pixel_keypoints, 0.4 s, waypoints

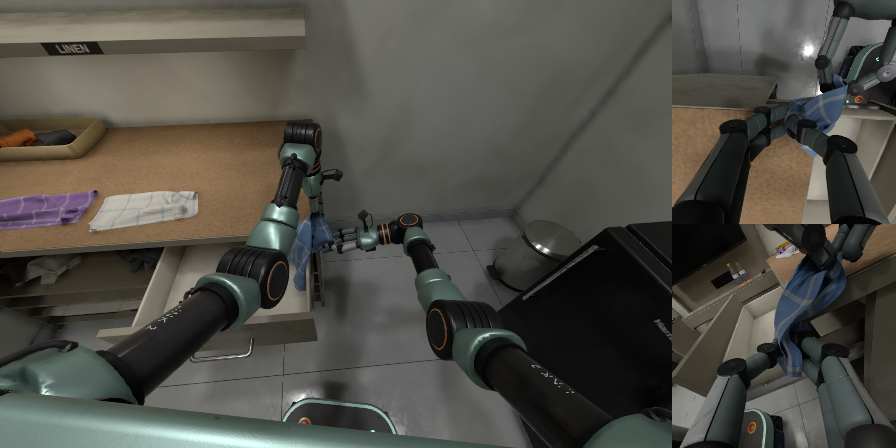R -22 58 741, -97 18 17, 6 -48 87, 0, tips 0 -5 146, 12 5 147, -12 5 148. L -57 -42 746, 7 64 77, 9 76 -64, 0, tips 0 12 147, 12 -5 147, -12 -4 147. Base. Head 5 50. Camera 1377, 0 -64 -77

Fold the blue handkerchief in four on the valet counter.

R534503448491519444492510456t500526484i500479489m500478488 L473408444479466447479456456t500471483i500522488m500521488 B500500500
